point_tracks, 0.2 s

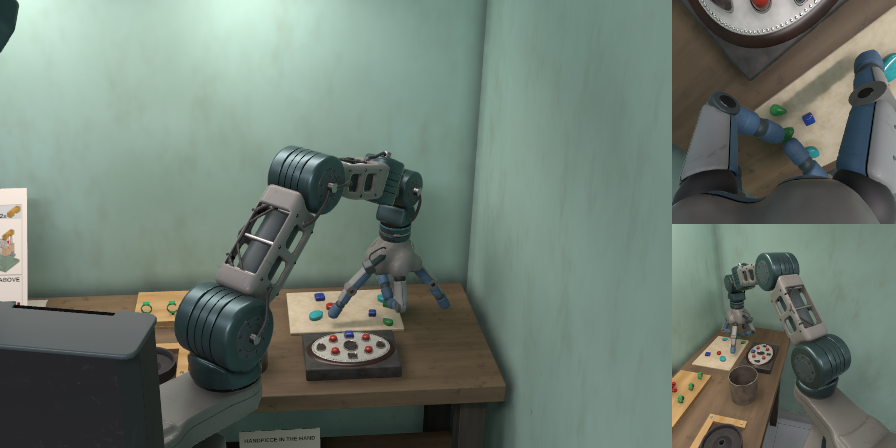R 105 168 1858, -4 91 41, -24 -41 88, 7, tips 0 -13 127, 112 0 148, 0 13 127, -112 0 148. Base. Camera 951, 1 -91 -42
0: (392.4, 254.0, 1.809)
1: (390.7, 312.7, 1.847)
2: (386.7, 306.0, 1.870)
3: (0.000, -0.013, 0.127)
4: (0.112, 0.000, 0.148)
5: (0.000, 0.013, 0.127)
6: (-0.112, 0.000, 0.148)
base: (0.000, 0.000, 0.000)

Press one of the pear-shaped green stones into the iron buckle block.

0: (392.0, 252.2, 1.794)
1: (389.0, 311.0, 1.833)
2: (387.4, 304.9, 1.854)
3: (0.000, -0.011, 0.126)
4: (0.109, 0.000, 0.150)
5: (0.000, 0.011, 0.125)
6: (-0.109, 0.000, 0.150)
